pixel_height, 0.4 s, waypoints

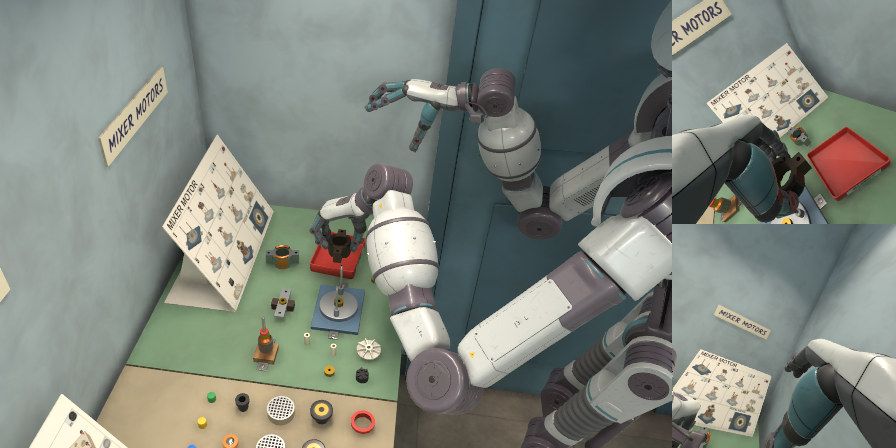R 150 733 1278, -57 81 11, -74 -57 36, 119, tips 21 -14 152, 30 130 154, 6 130 154. L 23 990 1139, 0 100 0, 95 0 -32, 47, tips 21 -24 153, 34 -91 155, 8 -91 155. Base. Camera 1156, 1 63 77, 100 -1 0

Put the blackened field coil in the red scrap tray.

R393124423500500500500t500500500i500500500m500500500 L339231105500500500485t502470493i498516497m500515496 B500500500
